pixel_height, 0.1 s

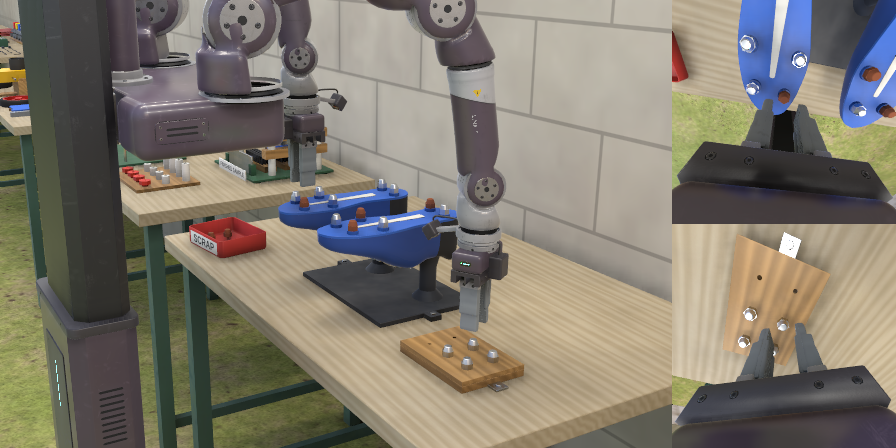R 218 569 1313, -1 100 0, 51 0 86, 30. L -65 409 1603, 0 100 0, 48 0 -88, 30. Base. Camera 641, 0 30 95, 100 1 0

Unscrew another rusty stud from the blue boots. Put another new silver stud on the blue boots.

R473321067 L302180226501500500500 B500500500
